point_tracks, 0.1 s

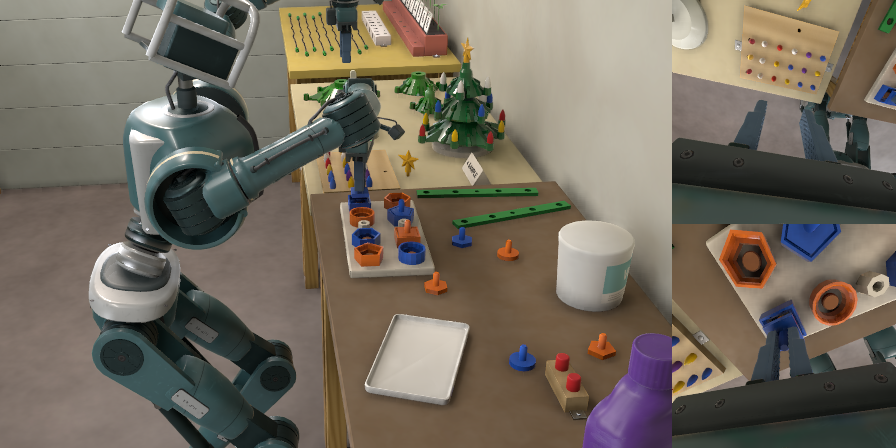R 53 -89 1928, 1 90 44, -17 44 -88, 12. L 23 -412 2123, 1 89 45, 9 45 -89, 40. Base. Camera 862, -1 -89 -45
0: (359.0, 131.6, 1.875)
1: (360.0, 179.9, 1.942)
2: (358.0, 185.6, 1.914)
10: (344.2, 4.4, 2.069)
11: (345.6, 57.4, 2.096)
12: (343.2, 50.6, 2.150)
base: (0.000, 0.000, 0.000)

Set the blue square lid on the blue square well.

0: (358.6, 133.9, 1.877)
1: (359.7, 182.1, 1.944)
2: (357.8, 187.4, 1.918)
10: (344.3, 4.3, 2.069)
11: (345.7, 57.4, 2.096)
12: (343.2, 50.6, 2.150)
